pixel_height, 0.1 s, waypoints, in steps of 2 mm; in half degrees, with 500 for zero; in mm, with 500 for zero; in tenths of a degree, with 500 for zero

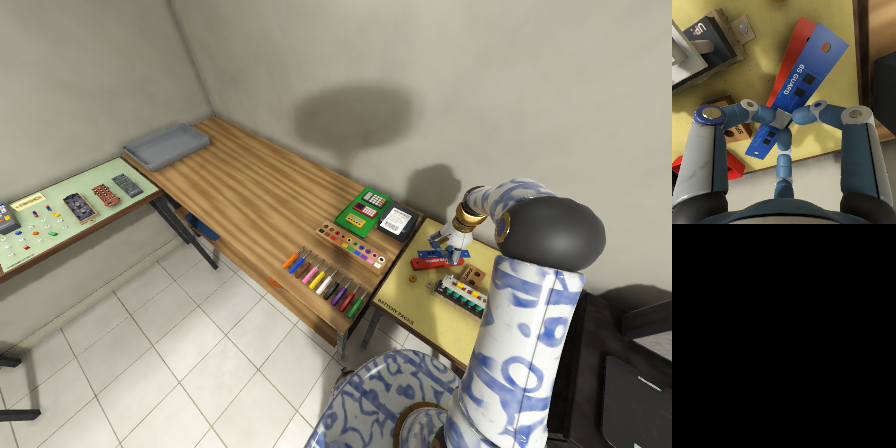R 367 654 408, 1 100 0, 1 0 100, 20, tips 0 -19 132, 16 10 132, -14 9 132. Base. Camera 1505, 0 77 63, 100 0 0

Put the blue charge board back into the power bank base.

R448250440500515500485t500518487i477486480m522487480 B500501500
